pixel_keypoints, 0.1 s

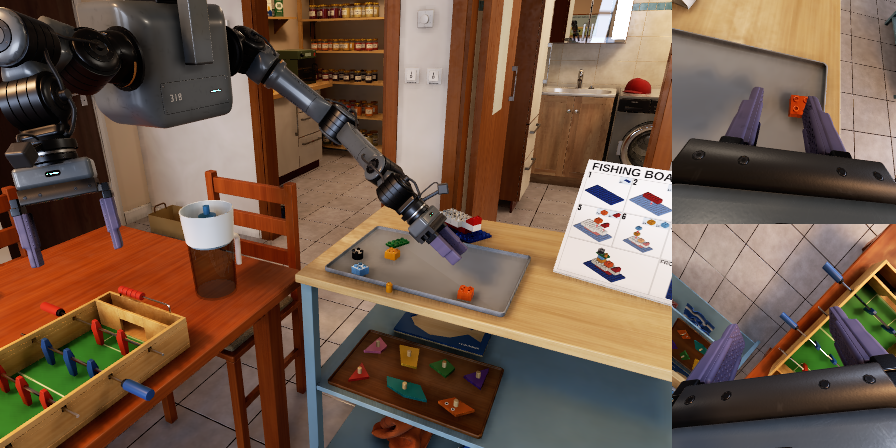R -366 35 678, 20 97 13, -92 23 -32, 94. L 285 69 1125, 69 71 -11, -48 34 -81, 45. Base. Camera 591, -2 -92 -38

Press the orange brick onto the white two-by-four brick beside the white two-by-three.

R219411500285521500198551500 L581506481614569483622551484 B500500500
